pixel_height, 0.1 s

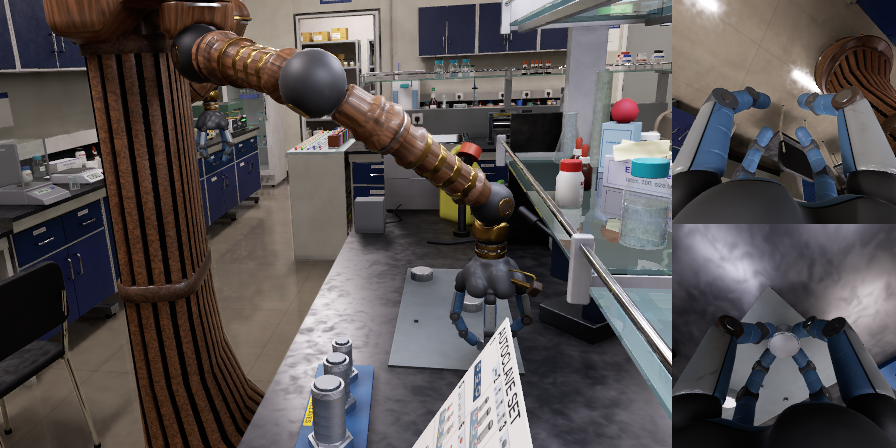R 287 548 1025, 1 100 0, -97 1 25, 40, tips 0 -29 178, 29 1 178, 0 30 178, -30 0 178. L -482 323 2150, 0 100 0, 92 0 -38, 60, tips 0 40 179, 39 0 178, 0 -39 178, -39 0 178. Base. Camera 606, -1 27 96, 100 4 0

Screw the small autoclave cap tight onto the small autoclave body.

R465333075501491501486t500527484i462499475m500458473r541500472 L215156284500500500499t500500500i500500500m500500500r500500500 B500500500
